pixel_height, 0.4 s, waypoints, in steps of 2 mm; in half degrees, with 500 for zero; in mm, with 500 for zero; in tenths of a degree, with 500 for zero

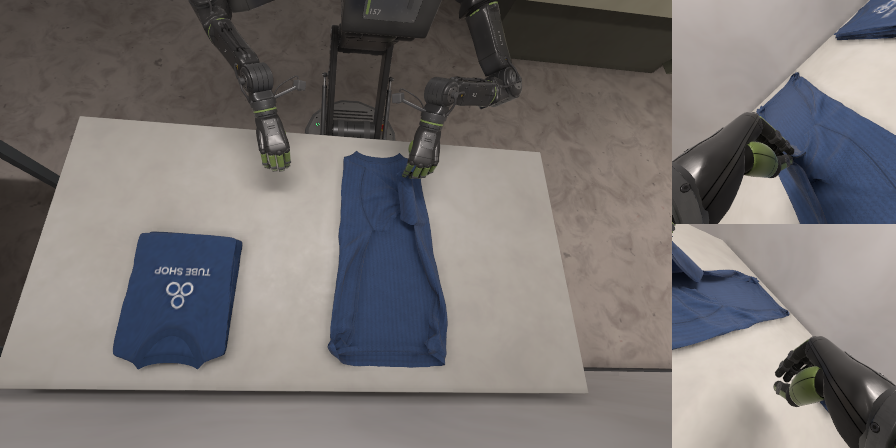R -71 798 437, 7 98 -21, 31 -22 -93, 4, tips 15 37 124, 21 56 125, 4 56 125, -12 57 121, -28 59 109. L 283 783 415, -2 99 -16, 17 17 97, 0, tips 13 -41 124, 22 -53 126, 4 -46 125, -13 -47 121, -27 -49 109. Base. Camera 1740, 9 95 31, 100 -10 0

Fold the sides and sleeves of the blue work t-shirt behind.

R283161471t500500500i500500500m500500500r500500500l500500500 L407171479t503483493i498515494m501503498r500500500l500499500 B500500500
